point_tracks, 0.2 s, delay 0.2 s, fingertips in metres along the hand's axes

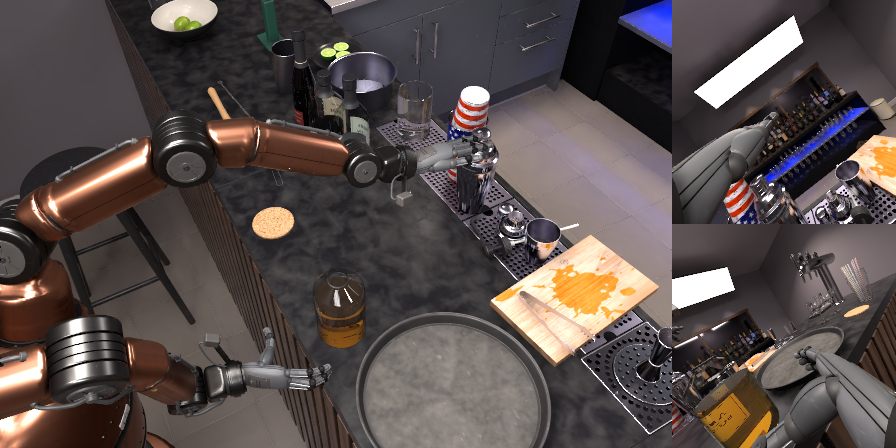R -66 224 1110, 59 -53 61, 81 40 -43, 81, tips 13 -32 89, 18 110 90, 3 111 91, -11 111 88. L 237 -84 1141, 65 49 58, -69 71 16, 16, tips 47 -87 63, 22 -121 82, 3 -110 100, -15 -122 82. Camera 1055, -5 -67 -74
0: (255.7, 390.1, 1.036)
1: (278.5, 331.5, 1.131)
2: (321.2, 358.4, 1.088)
3 thumb: (0.013, -0.032, 0.089)
4 index: (0.018, 0.110, 0.090)
5 middle: (0.003, 0.111, 0.091)
6 ring: (-0.011, 0.111, 0.088)
10: (424.9, 142.6, 1.071)
11: (453.6, 185.6, 1.144)
12: (467.1, 172.0, 1.138)
13 thumb: (0.047, -0.087, 0.063)
14 index: (0.022, -0.121, 0.082)
15 middle: (0.003, -0.110, 0.100)
16 ring: (-0.015, -0.122, 0.082)

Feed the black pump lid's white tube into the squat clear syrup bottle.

0: (255.8, 390.0, 1.036)
1: (278.6, 331.4, 1.131)
2: (321.4, 358.3, 1.088)
3 thumb: (0.013, -0.032, 0.088)
4 index: (0.018, 0.110, 0.089)
10: (424.0, 156.9, 1.095)
11: (452.2, 198.0, 1.168)
12: (465.4, 184.8, 1.162)
13 thumb: (0.046, -0.087, 0.063)
14 index: (0.022, -0.122, 0.081)
16 ring: (-0.015, -0.121, 0.082)
